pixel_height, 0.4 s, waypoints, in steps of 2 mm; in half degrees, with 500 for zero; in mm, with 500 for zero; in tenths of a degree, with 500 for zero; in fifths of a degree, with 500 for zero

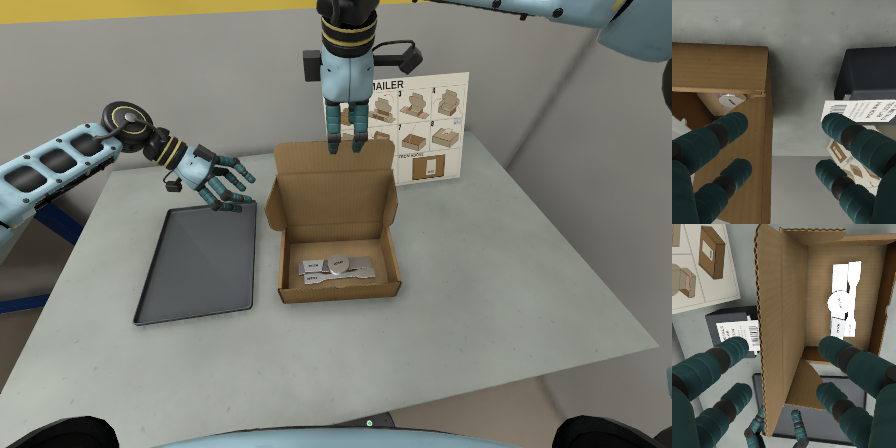R 12 241 376, -1 98 21, 7 21 -98, 45, tips 19 -31 131, 19 31 131, -19 31 131, -19 -31 131. L -204 413 406, 67 74 4, -9 3 100, 48, tips 19 33 130, 19 -32 131, -19 -31 131, -19 31 130. Base. Head 0 52. Camera 1434, 0 79 61, 100 0 0

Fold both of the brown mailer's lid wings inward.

R343130597500500500501t500500499i500500500m500500500r500499500 L259206499500503489506t500502501i500496501m500496501r500504501 B500500500
